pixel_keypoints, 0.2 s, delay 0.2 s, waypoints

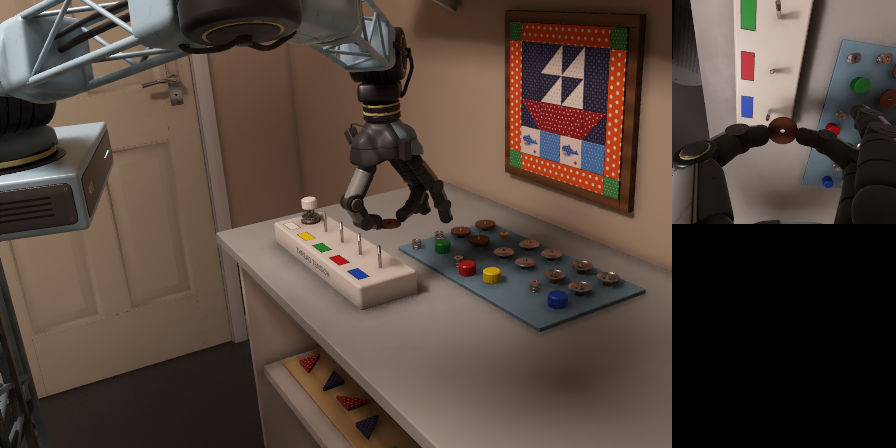R 91 -3 1198, 10 93 35, 85 -26 46, 31, tips 0 -30 158, 30 95 176, 0 24 160, -30 95 176. Base. Camera 541, -8 -93 -35

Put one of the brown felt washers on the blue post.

R539410494533517497552509491t500506498i500500500m500491496r500500500 B500500500
